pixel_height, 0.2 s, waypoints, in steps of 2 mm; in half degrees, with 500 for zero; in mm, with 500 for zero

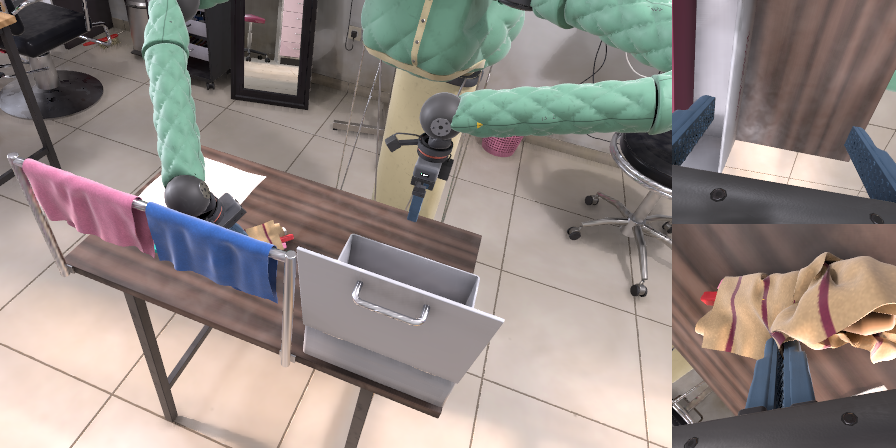R -145 839 811, 43 84 33, -68 54 -49, 3. L 250 681 806, 0 100 0, 35 0 94, 110. Camera 1653, 7 69 72, 100 -10 0

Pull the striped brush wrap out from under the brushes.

R240232410497511506501 L419198486500500500501
